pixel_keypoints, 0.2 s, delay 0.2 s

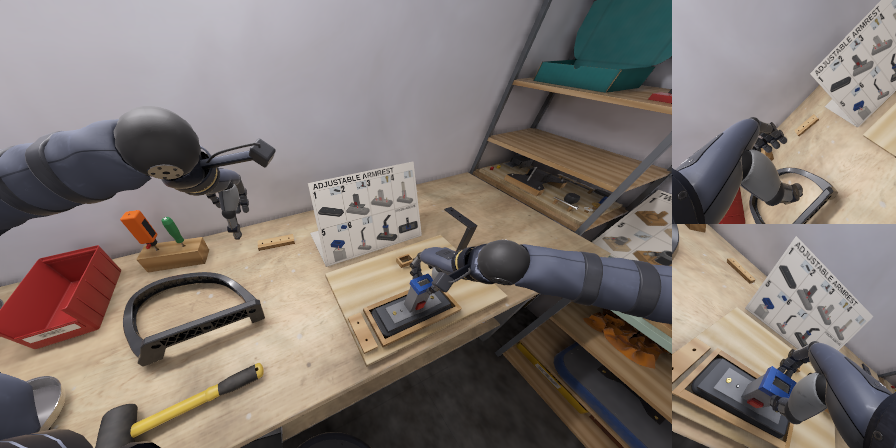R 224 148 569, 0 74 67, -39 -62 69, 29, tips 15 24 124, 24 68 125, 8 68 125, -10 43 56, -22 42 51. L -194 -10 451, 0 75 66, 18 65 -74, 64, tips 15 -7 124, 21 -86 126, 4 -86 125, -13 -87 122, -28 -89 109. Base. Head 7 41. Camera 649, 0 -75 -66

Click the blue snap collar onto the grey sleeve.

R601537496591593505582577487t506546477i497477492m497476489r500499500l501500500 L383408501400513495406471505t500500500i500499500m500500500r500500500l500500500 B500500500
